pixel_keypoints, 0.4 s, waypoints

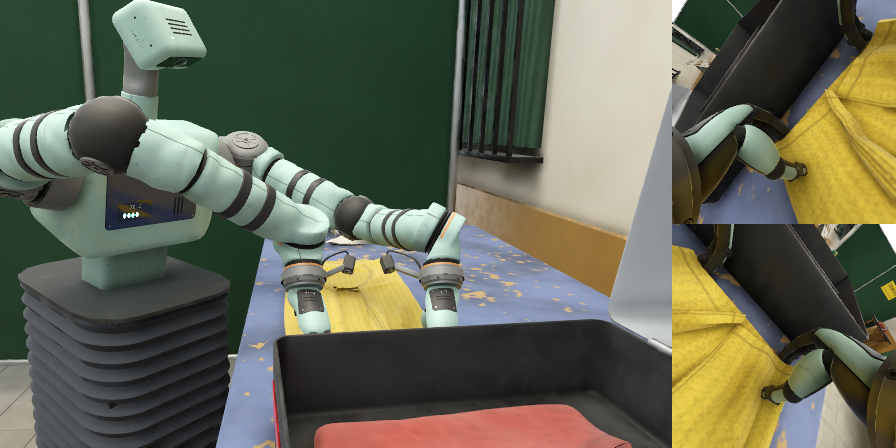R -28 205 690, -3 97 22, 18 22 -96, 46, tips 13 10 105, 18 68 106, 3 69 105. L 141 206 705, -2 97 23, -1 -23 97, 47, tips 12 -10 105, 18 -69 105, 3 -69 106. Base. Camera 352, 2 -98 -19

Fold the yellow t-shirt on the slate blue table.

R481600501476705498482738504t500500500i500500500 L602599501593701498601734504t500500500i500500500m500500500 B500500500
